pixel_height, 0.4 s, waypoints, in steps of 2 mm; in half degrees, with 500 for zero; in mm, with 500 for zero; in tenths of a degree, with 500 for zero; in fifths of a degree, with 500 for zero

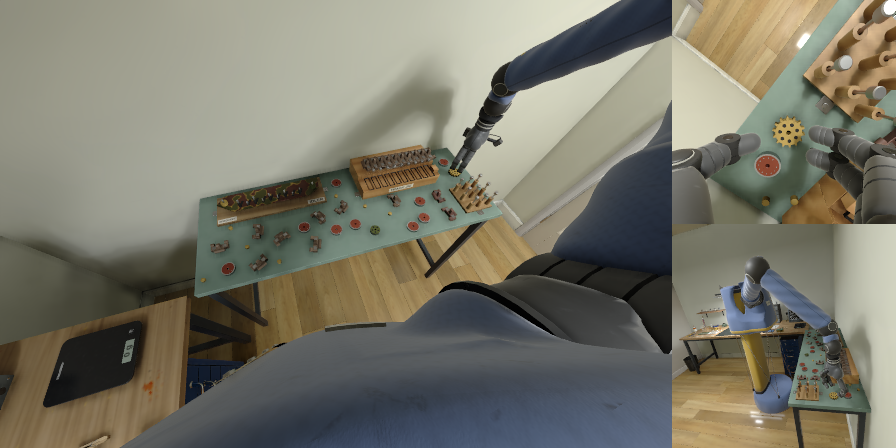R 537 678 744, 0 100 0, -62 0 -78, 56, tips 0 -40 165, 15 39 166, -15 39 166. Base. Head -16 57. Camera 1532, 0 84 54, 100 0 0

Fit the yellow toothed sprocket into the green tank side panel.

R455168413500500500496t500502497i500496495m500496495 B500500500
